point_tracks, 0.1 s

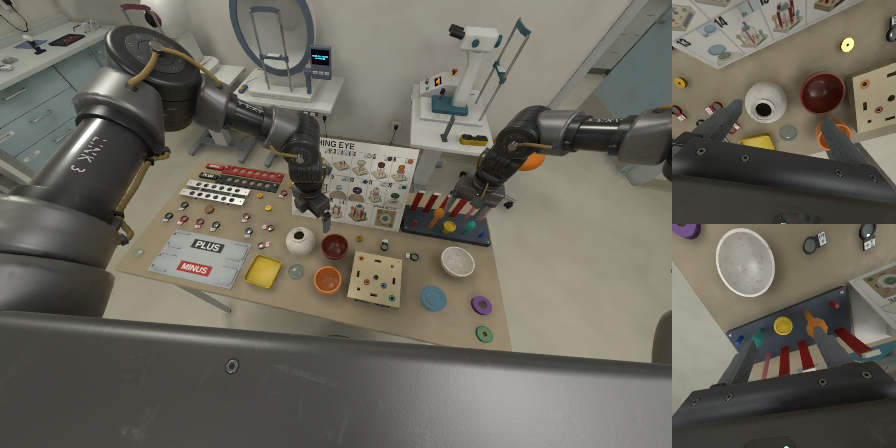R 395 -38 702, 0 55 84, -94 -30 19, 79. L -71 -22 702, 0 54 84, 69 61 -39, 110. Base. Camera 1584, 0 -55 -84
0: (482.2, 184.4, 0.602)
1: (477.7, 215.5, 0.693)
2: (444.9, 206.5, 0.711)
10: (308.8, 190.8, 0.601)
11: (326.5, 228.9, 0.677)
12: (299.3, 204.2, 0.728)
base: (0.000, 0.000, 0.000)

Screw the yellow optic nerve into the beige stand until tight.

0: (482.1, 185.0, 0.611)
1: (472.5, 210.2, 0.714)
2: (449.9, 211.6, 0.711)
10: (308.8, 190.7, 0.601)
11: (326.6, 228.8, 0.677)
12: (299.3, 204.2, 0.727)
